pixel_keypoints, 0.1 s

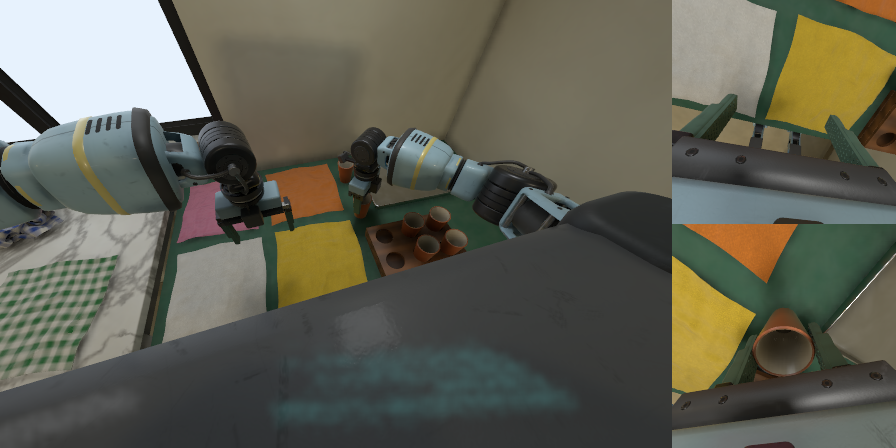R 83 -67 716, 1 58 81, 50 -71 50, 59. L -161 16 502, 0 58 81, 96 -24 17, 110. Base. Camera 607, 0 -58 -81

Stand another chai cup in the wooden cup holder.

R529412464521470472530448467 L411454499 B500500500
